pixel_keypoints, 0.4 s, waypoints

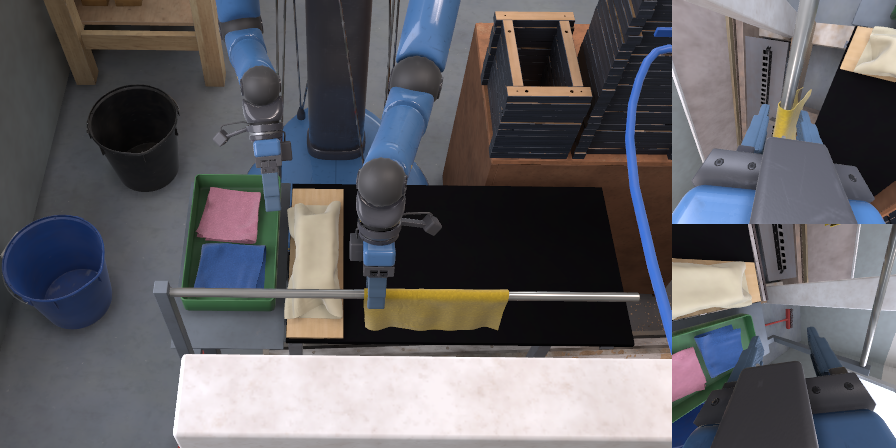R -122 -42 1525, 9 98 18, 9 17 -98, 64. L 67 115 1339, -1 81 59, 0 -59 81, 41. Base. Camera 1542, 1 -53 -85

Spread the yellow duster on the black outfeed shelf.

R430374500436461500437471500 L544496486540564487541599486 B500500500
